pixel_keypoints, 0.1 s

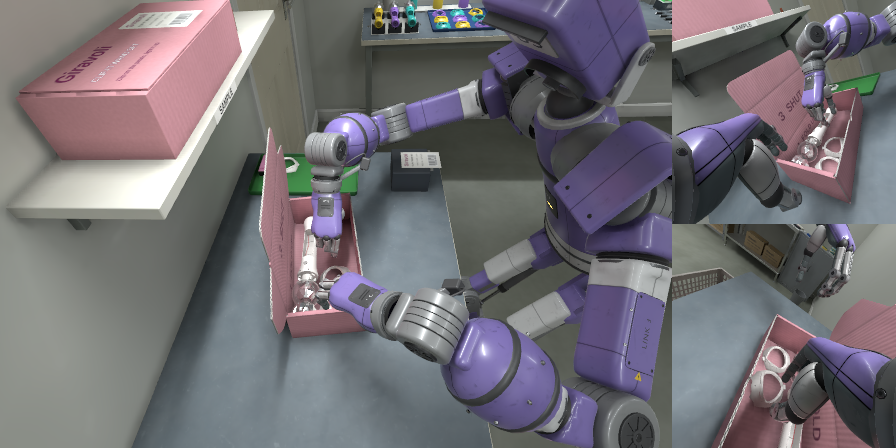R -1 45 845, 7 58 81, -9 82 -57, 21, tips 15 22 125, 15 72 126, 6 43 74, -10 40 66. L 29 147 639, -8 50 86, 76 59 -26, 60, tips 14 -9 124, 21 -84 125, 4 -84 125, -13 -85 122. Base. Camera 1552, -6 -68 -73

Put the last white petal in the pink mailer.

R492447517498486516495511512t500500500i500500499m500500500r500500499 L526587500534646499497600501t500500500i500501500m500501500r500501500 B500500500
